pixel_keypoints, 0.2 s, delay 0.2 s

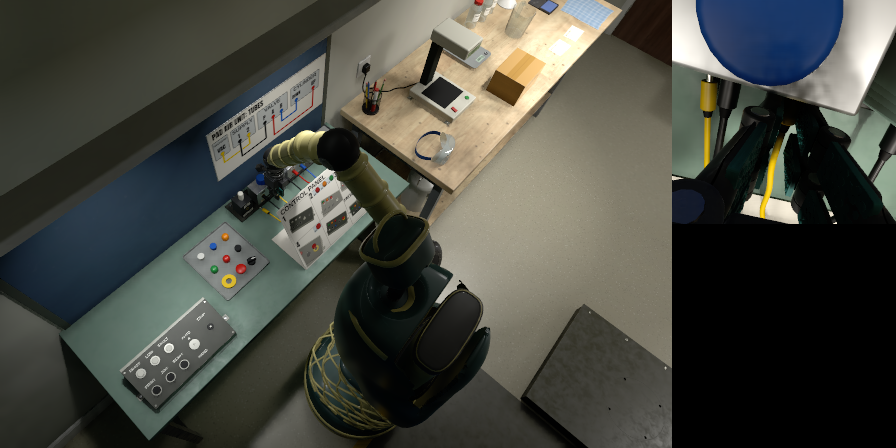R -242 -130 1821, -9 47 88, 66 -63 41, 13. Base. Camera 1603, 8 -49 -87

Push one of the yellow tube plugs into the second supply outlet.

R439426500435458497446445503 B500500500
